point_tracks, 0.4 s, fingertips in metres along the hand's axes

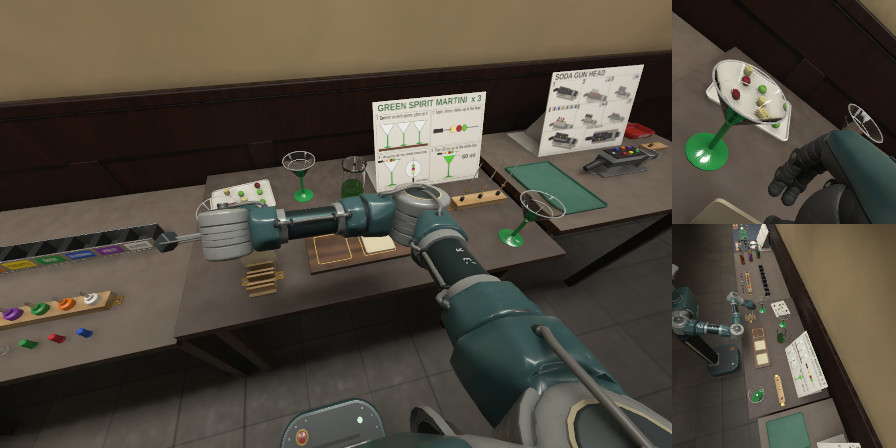R -205 35 571, -3 54 84, -20 -83 52, 15, tips 14 32 125, 24 62 125, 7 62 126, -10 40 66, -22 39 59. Base. Head -13 49. Camera 1414, 0 -65 -76
0: (233.5, 208.2, 0.470)
1: (250.0, 243.8, 0.562)
2: (249.8, 231.5, 0.580)
3 thumb: (0.014, 0.032, 0.125)
4 index: (0.024, 0.062, 0.125)
5 middle: (0.007, 0.062, 0.126)
6 ring: (-0.010, 0.040, 0.066)
7 little: (-0.022, 0.039, 0.059)
base: (0.000, 0.000, 0.000)
head: (-0.221, 0.861)

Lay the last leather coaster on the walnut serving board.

0: (239.0, 220.2, 0.496)
1: (253.9, 250.5, 0.591)
2: (253.7, 242.1, 0.603)
3 thumb: (0.015, 0.039, 0.125)
4 index: (0.024, 0.057, 0.125)
5 middle: (0.007, 0.056, 0.126)
7 little: (-0.021, 0.039, 0.059)
head: (-0.223, 0.860)
